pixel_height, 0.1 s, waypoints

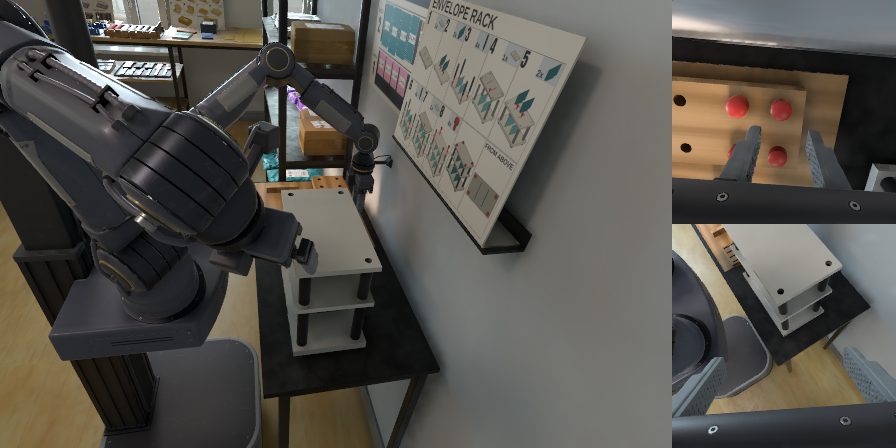R -60 327 374, 16 81 56, 96 0 -28, 110. L 125 659 1015, -1 100 0, 20 0 -98, 42. Base. Camera 772, 5 59 81, 100 -9 0

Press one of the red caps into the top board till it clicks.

R266252445499501501500 L356210084500499499500 B500500500
